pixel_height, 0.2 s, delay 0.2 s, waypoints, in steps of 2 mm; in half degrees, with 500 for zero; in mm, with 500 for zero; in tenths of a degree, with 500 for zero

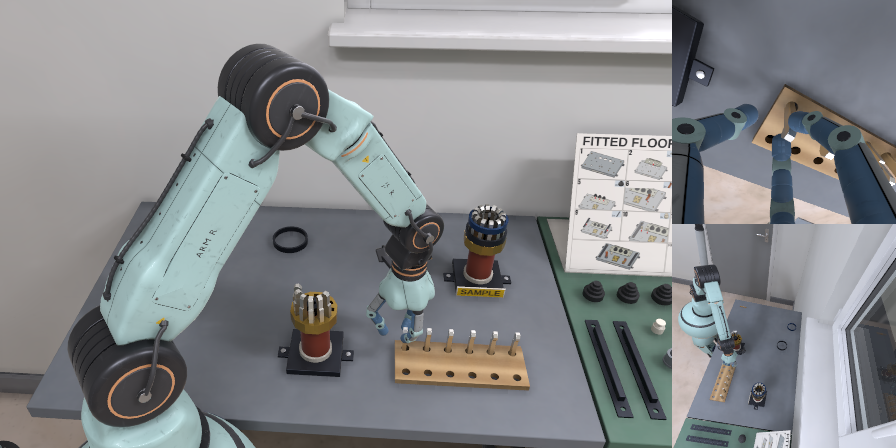R 117 826 737, 0 100 1, 100 0 -7, 25, tips 0 -34 147, 13 6 149, -12 4 149. Base. Camera 1755, 0 62 79, 100 1 0

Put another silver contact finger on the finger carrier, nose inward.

R401314483500500500485t500500500i493499498m508499497 B500500500
